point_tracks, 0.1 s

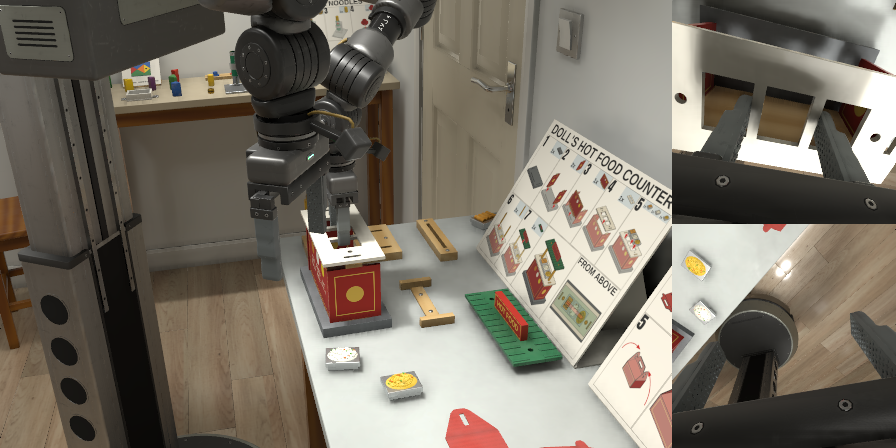R -45 23 818, 4 91 42, -38 40 -83, 110. L 7 12 1282, 5 91 42, 21 40 -89, 54. Base. Camera 691, -4 -91 -42
0: (287.7, 141.4, 0.767)
1: (317.8, 220.1, 0.872)
2: (268.8, 269.7, 0.763)
10: (335.7, 165.8, 1.232)
11: (343.4, 238.6, 1.249)
12: (334.4, 221.3, 1.315)
base: (0.000, 0.000, 0.000)

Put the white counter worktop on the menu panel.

0: (287.6, 141.4, 0.767)
1: (317.7, 220.1, 0.872)
2: (268.7, 269.7, 0.763)
10: (336.1, 166.7, 1.233)
11: (343.3, 238.3, 1.254)
12: (335.3, 223.2, 1.312)
